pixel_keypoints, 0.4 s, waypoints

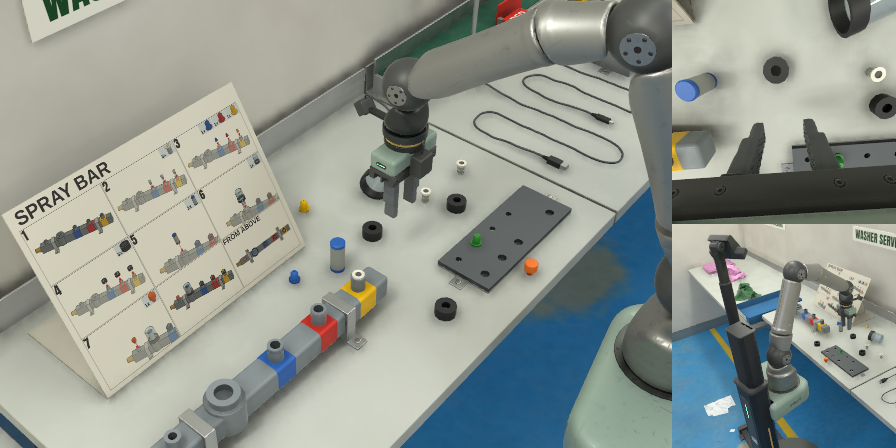R 104 -36 1466, 0 75 66, 65 -50 57, 39. Base. Camera 1047, 0 -75 -67

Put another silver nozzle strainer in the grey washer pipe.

R593341572578439569598414567 B500500500
